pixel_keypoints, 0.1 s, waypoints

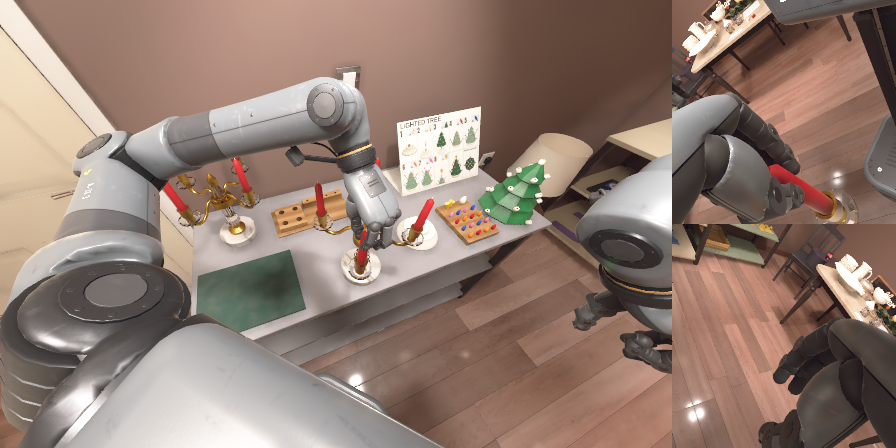R 389 156 319, 5 66 75, 85 37 -38, 37, tips 16 20 123, 26 73 124, 6 74 125, -13 41 66. L 54 29 425, 1 64 77, -56 -63 53, 9, tips 17 -32 124, 24 -56 125, 6 -58 125, -14 -43 56. Base. Head 24 50. Camera 684, 0 -64 -77

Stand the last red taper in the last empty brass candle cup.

R866613492746646497798680497t500499500i500500500m500500500r500500499 L534454512524518504530529515t502484495i499509497m500507497r500501500 B500500500 E499500
